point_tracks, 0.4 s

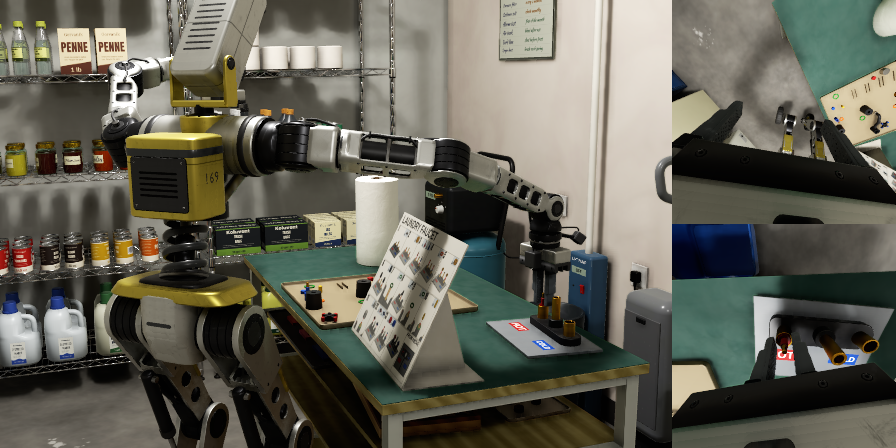R 463 167 1770, 3 98 19, 49 16 -86, 22. L -309 -252 2220, 2 98 19, 91 6 -41, 110. Base. Camera 581, -2 -98 -19
0: (544.0, 245.3, 1.747)
1: (536.0, 295.6, 1.789)
2: (549.4, 300.0, 1.752)
10: (222.7, 89.5, 2.197)
11: (244.8, 133.3, 2.193)
12: (205.1, 132.7, 2.247)
base: (0.000, 0.000, 0.000)

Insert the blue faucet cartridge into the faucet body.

0: (539.8, 224.6, 1.744)
1: (531.8, 275.4, 1.785)
2: (545.3, 279.5, 1.749)
10: (222.7, 89.6, 2.197)
11: (244.8, 133.4, 2.194)
12: (205.2, 132.7, 2.247)
